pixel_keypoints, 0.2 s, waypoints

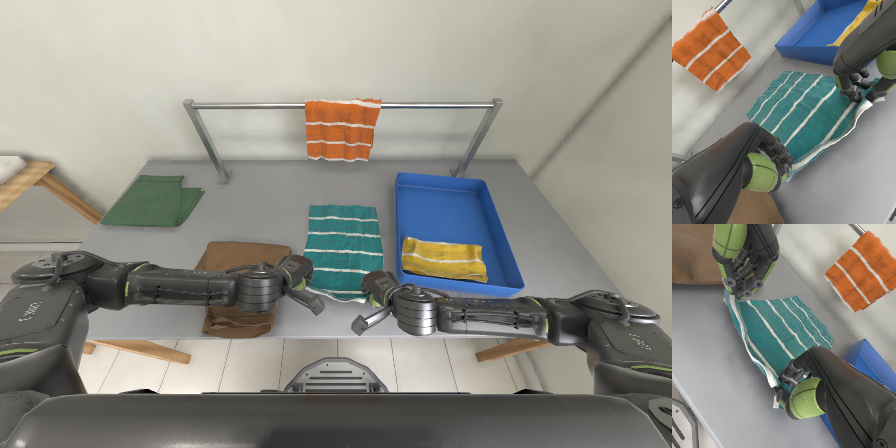R 94 202 621, -1 61 79, -34 -75 57, 0, tips 17 45 121, 21 59 125, 4 58 124, -13 54 122, -27 56 110. L -85 162 610, 0 61 79, -35 74 -58, 0, tips 15 -48 121, 22 -55 125, 4 -56 124, -12 -52 122, -28 -54 109. Base. Head 0 52. Camera 651, 0 -61 -79

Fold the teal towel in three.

R541570486536605485533596486t500512495i500489496m500496498r500501500l500499500 L462552498466590498469580498t502490495i499508497m499502499r500500500l500500500 B500500500
